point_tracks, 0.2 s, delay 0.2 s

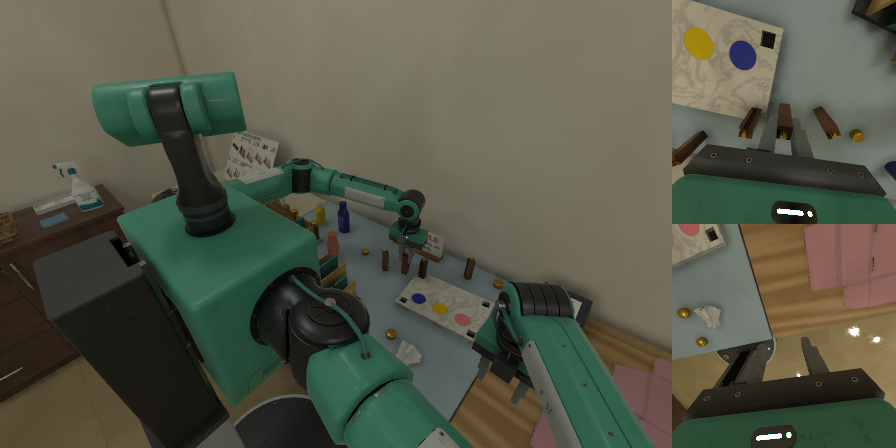R 297 291 557, 6 82 57, 68 38 -62, 50. L 233 113 1014, 6 82 57, -82 -29 50, 19. Base. Camera 772, -6 -82 -56
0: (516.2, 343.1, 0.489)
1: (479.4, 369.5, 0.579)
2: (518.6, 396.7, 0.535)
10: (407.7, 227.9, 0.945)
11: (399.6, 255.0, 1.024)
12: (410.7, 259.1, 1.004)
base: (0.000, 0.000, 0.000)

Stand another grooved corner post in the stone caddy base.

0: (516.3, 343.2, 0.489)
1: (479.5, 369.6, 0.579)
2: (518.7, 396.7, 0.535)
10: (406.7, 240.7, 0.871)
11: (401.0, 270.1, 0.944)
12: (407.0, 272.8, 0.934)
